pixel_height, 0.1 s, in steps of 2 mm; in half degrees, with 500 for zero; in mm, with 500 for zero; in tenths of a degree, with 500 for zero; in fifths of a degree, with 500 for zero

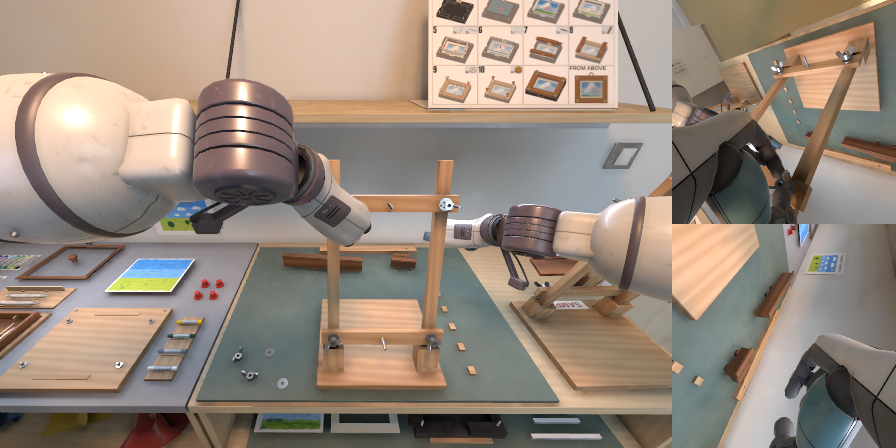R 311 396 607, 34 54 77, -93 7 36, 14, tips 24 34 133, 26 83 135, 9 54 93. L -2 205 426, -1 25 97, -77 -62 16, 2, tips 24 -41 133, 27 -73 135, 9 -55 81. Base. Head 0 30. Camera 1442, 0 50 87, 100 0 0

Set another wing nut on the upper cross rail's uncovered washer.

R451237523500500500501t500500500i500500499m500500500 L333202619500500500498t500498499i501503499m500500500 B500500500
